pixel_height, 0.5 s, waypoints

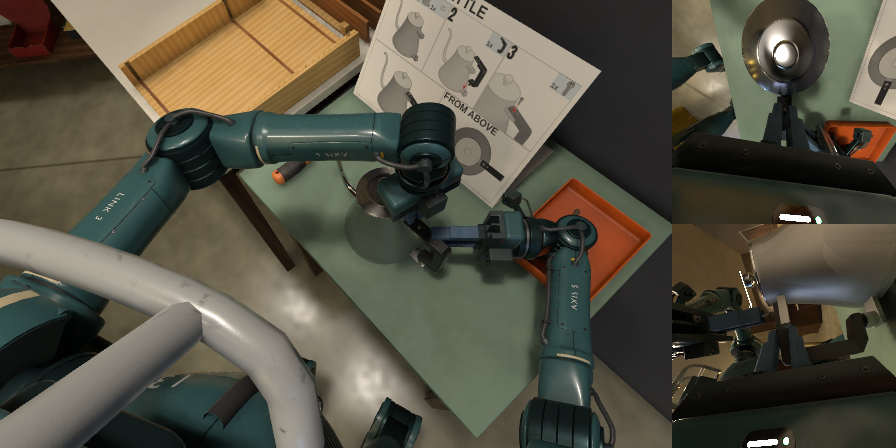R 99 649 252, -100 -1 6, -1 100 1, 15. L 59 609 278, -1 100 0, 88 1 48, 8. Base. Camera 782, -10 91 40, 99 11 0

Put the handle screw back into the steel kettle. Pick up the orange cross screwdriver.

R436236132500500500485 L412214164500500500492 B500500500
